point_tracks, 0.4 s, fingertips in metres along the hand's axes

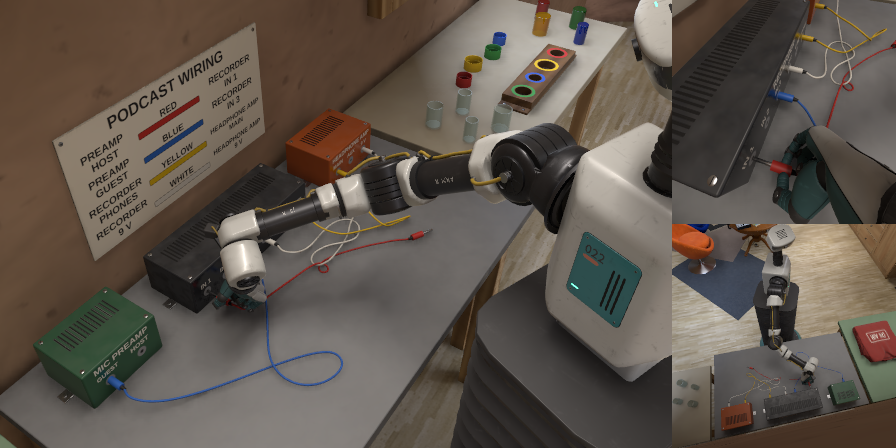R -237 171 1409, -58 64 50, 53 -17 83, 3, tips 17 34 106, 19 58 109, 7 46 62, -10 43 56, -22 42 51. Base. Camera 1106, 0 -74 -67
0: (252.6, 269.4, 1.349)
1: (219.3, 305.2, 1.400)
2: (226.7, 302.3, 1.419)
3 thumb: (0.017, 0.034, 0.106)
4 index: (0.019, 0.058, 0.109)
5 middle: (0.007, 0.046, 0.062)
6 ring: (-0.010, 0.043, 0.056)
7 little: (-0.022, 0.042, 0.051)
base: (0.000, 0.000, 0.000)

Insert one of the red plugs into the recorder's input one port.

0: (249.7, 267.7, 1.352)
1: (217.1, 303.2, 1.404)
2: (223.4, 300.7, 1.420)
3 thumb: (0.018, 0.037, 0.105)
4 index: (0.020, 0.052, 0.105)
7 little: (-0.021, 0.041, 0.051)
